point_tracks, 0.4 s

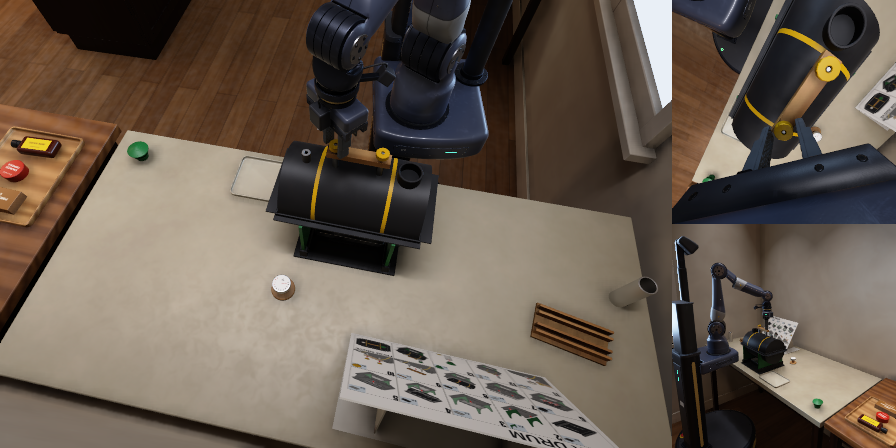R 0 -150 719, -1 46 89, 60 71 -36, 34. Base. Camera 1630, 1 -47 -88
0: (335.8, 94.4, 0.613)
1: (326.3, 134.0, 0.729)
2: (343.6, 152.3, 0.709)
base: (0.000, 0.000, 0.000)

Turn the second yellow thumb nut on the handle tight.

0: (336.0, 94.1, 0.612)
1: (329.9, 137.4, 0.725)
2: (340.2, 148.2, 0.713)
